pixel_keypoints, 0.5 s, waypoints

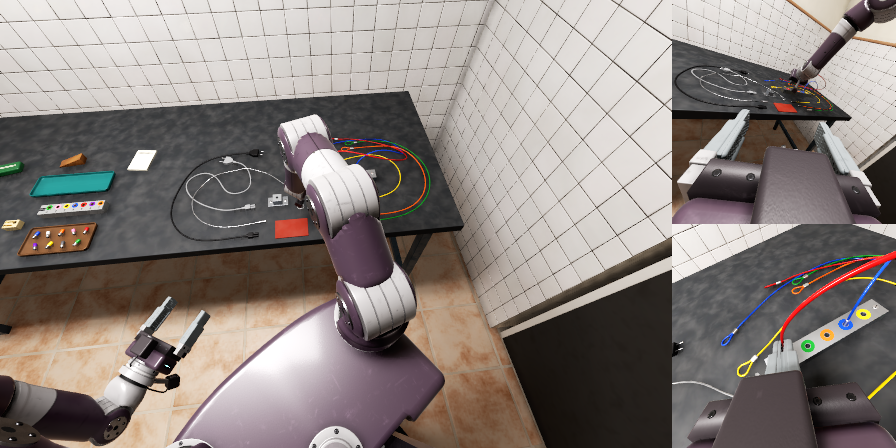R -61 -190 994, 20 -37 91, 97 23 -12, 2. L -343 198 653, 38 -74 56, 91 20 -36, 94. Camera 817, 0 -54 -84

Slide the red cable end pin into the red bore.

R471431504480419502483419503 L311706500369639500333616500
